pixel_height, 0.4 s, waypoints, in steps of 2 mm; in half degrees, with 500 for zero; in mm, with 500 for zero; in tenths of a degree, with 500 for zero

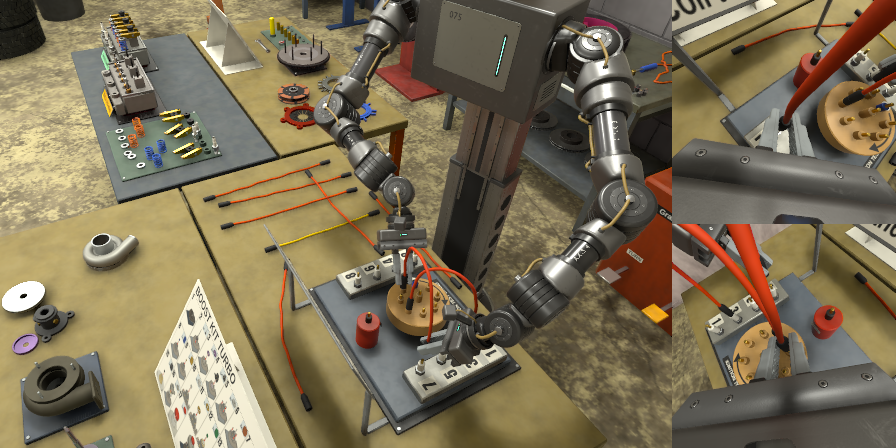R 176 894 782, 7 72 -69, -100 0 -10, 15. L 209 919 616, -63 74 26, 40 1 92, 15. Base. Camera 1876, 1 68 74, 100 -2 0

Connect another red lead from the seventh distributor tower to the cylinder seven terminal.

R403281487502500501486 L424347474500500500485 B500500500
